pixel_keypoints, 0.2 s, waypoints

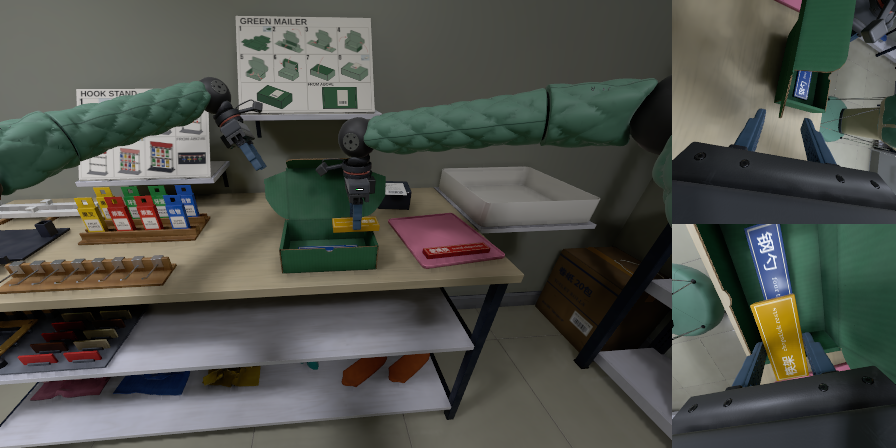R 51 -12 718, 1 87 49, -7 -49 87, 51. L -214 -165 764, 52 82 23, 7 23 -97, 50. Base. Head -5 29. Camera 458, 0 -87 -49

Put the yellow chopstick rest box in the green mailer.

R492427495494501501492484491 L397353500420411500426411500 B500500500
